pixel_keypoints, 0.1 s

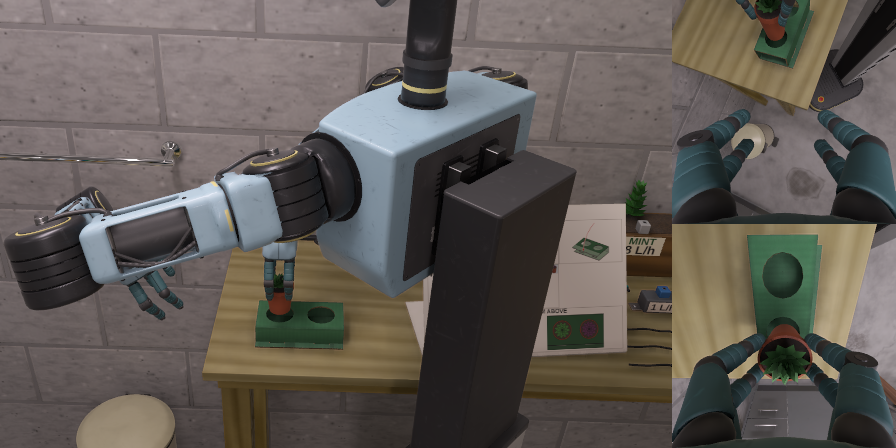R -111 120 1361, -4 85 52, 1 52 -85, 39, tips 19 -27 131, 19 29 131, -19 31 131, -19 -29 131. L -308 121 1233, 39 62 68, 34 59 -73, 70, tips 19 43 131, 19 -43 131, -19 -43 131, -19 43 131. Base. Camera 927, 4 -85 -52

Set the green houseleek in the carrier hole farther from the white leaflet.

R443513501444579496443600506t500508498i500487497m500487498r500512497 L289540500333626498325574501t500500500i500500500m500500500r500500500 B500500500
